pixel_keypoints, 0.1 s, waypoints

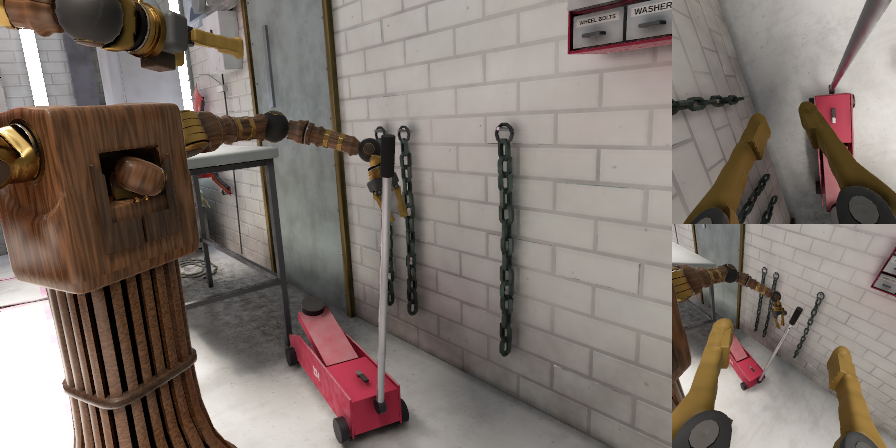R -202 -268 776, 41 -10 90, 91 3 -41, 100. L 180 -28 1494, 38 93 -3, -84 33 -43, 33. Camera 1057, -8 -97 -22

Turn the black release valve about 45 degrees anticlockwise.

R312213500 L541461522548521523564509524
